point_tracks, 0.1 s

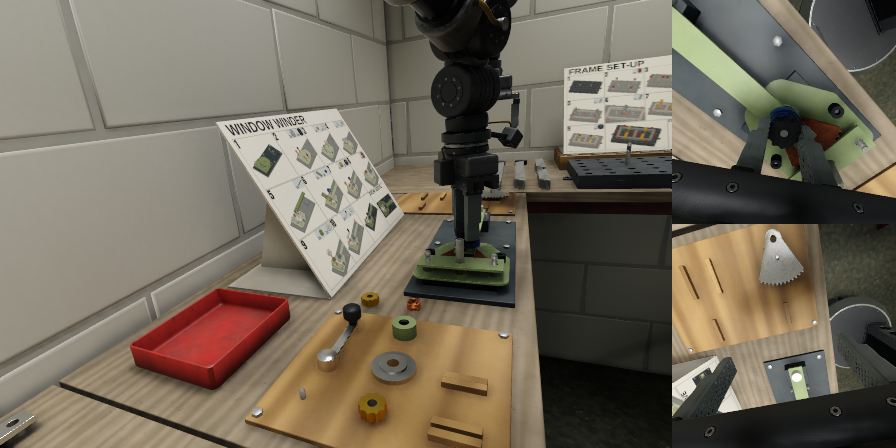R 324 -193 830, 11 95 29, 90 3 -43, 110. L 206 8 597, 11 95 29, 10 28 -95, 31. Base. Camera 1126, -11 -95 -29
0: (482.3, 77.4, 0.795)
1: (451.5, 137.3, 0.858)
2: (514.7, 133.1, 0.802)
10: (464.6, 151.6, 0.562)
11: (472.4, 232.7, 0.573)
12: (458.5, 223.3, 0.621)
base: (0.000, 0.000, 0.000)

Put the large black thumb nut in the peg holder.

0: (482.7, 77.1, 0.795)
1: (451.8, 137.1, 0.858)
2: (515.0, 132.9, 0.802)
10: (465.0, 150.4, 0.562)
11: (471.0, 227.8, 0.589)
12: (460.3, 225.4, 0.605)
